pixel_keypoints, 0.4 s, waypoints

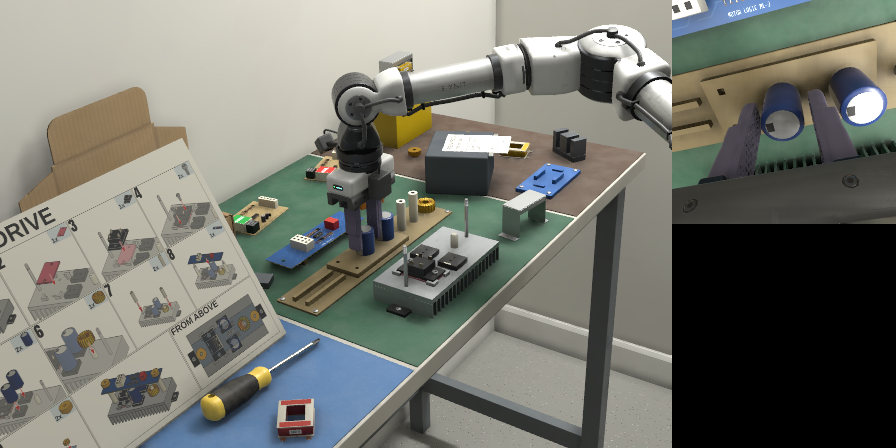R 45 18 1389, 7 88 46, 61 -41 68, 39. Base. Camera 697, -7 -89 -46

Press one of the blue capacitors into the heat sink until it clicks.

R523412500524521509532513490
